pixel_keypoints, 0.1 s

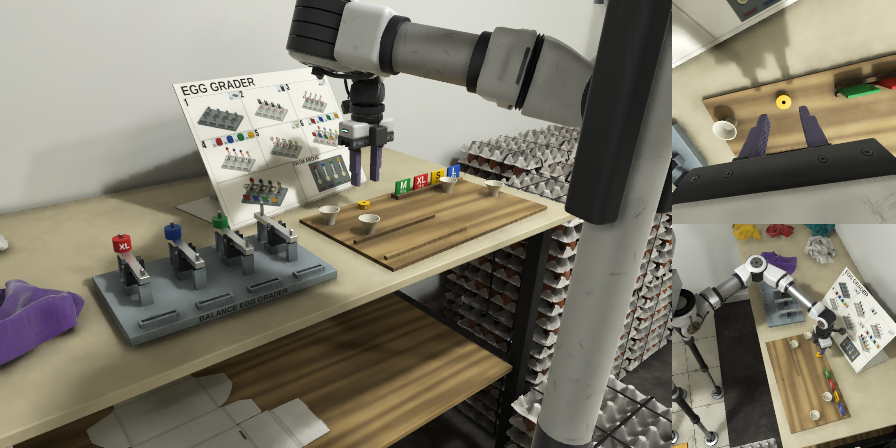R 61 -97 1117, 0 92 39, 78 -24 58, 42. Base. Camera 423, 1 -92 -39

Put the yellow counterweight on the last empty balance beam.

R530350503
